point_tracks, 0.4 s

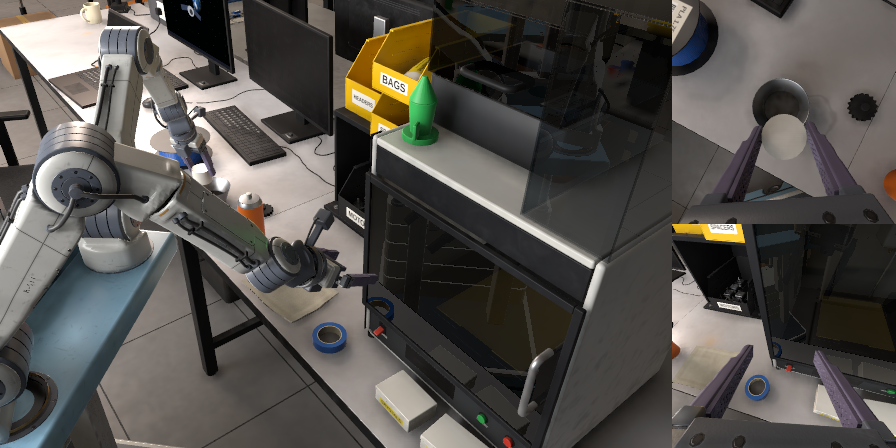R 28 77 1076, 50 7 86, 76 45 -47, 80. L -378 -153 1678, 13 57 81, 93 20 -29, 55. Camera 1733, 0 -81 -58
0: (315.7, 264.9, 0.972)
1: (330.0, 252.8, 1.100)
2: (372.4, 279.4, 1.052)
10: (186.8, 139.7, 1.581)
11: (212.6, 171.1, 1.667)
12: (189.6, 166.5, 1.689)

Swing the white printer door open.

0: (350.5, 280.1, 0.897)
1: (374.4, 273.2, 1.020)
2: (412.9, 309.3, 0.958)
10: (186.7, 139.7, 1.581)
11: (211.0, 170.8, 1.669)
12: (191.0, 166.8, 1.688)
